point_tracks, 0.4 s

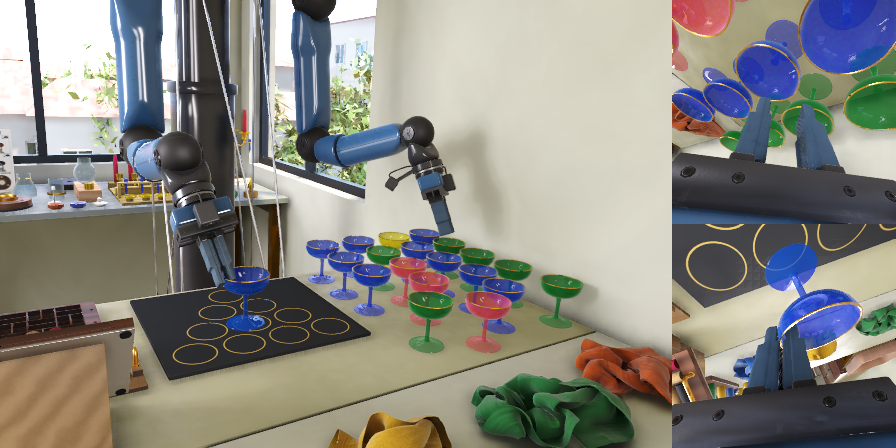R -176 83 835, 39 90 -21, 86 -27 43, 7. L 243 11 1169, 28 96 -6, 30 -3 95, 28. Base. Camera 1070, 4 -97 -24
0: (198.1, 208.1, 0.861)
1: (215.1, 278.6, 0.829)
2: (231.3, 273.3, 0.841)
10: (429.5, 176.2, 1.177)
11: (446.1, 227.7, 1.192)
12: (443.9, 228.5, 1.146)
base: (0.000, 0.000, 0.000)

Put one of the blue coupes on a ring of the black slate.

0: (197.8, 213.1, 0.862)
1: (216.8, 283.0, 0.832)
2: (228.9, 279.0, 0.841)
10: (430.4, 181.0, 1.178)
11: (447.0, 232.3, 1.194)
12: (444.9, 233.3, 1.148)
